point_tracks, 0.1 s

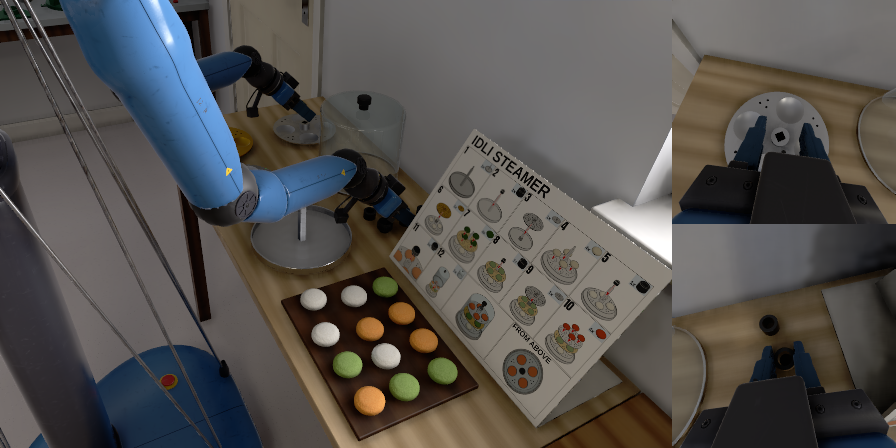R 153 -17 1185, 60 39 70, 43 58 -69, 27. L -83 -301 1457, 59 37 72, 47 58 -67, 46. Base. Camera 744, 5 -78 -63
0: (375.2, 191.2, 1.101)
1: (400.1, 208.9, 1.201)
2: (411.4, 221.2, 1.169)
10: (273.8, 84.8, 1.371)
11: (309.2, 115.2, 1.435)
12: (298.6, 104.4, 1.480)
base: (0.000, 0.000, 0.000)

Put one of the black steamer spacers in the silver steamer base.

0: (373.5, 180.2, 1.077)
1: (399.7, 200.0, 1.174)
2: (409.2, 209.9, 1.149)
10: (273.7, 84.8, 1.370)
11: (309.1, 115.1, 1.435)
12: (298.5, 104.3, 1.479)
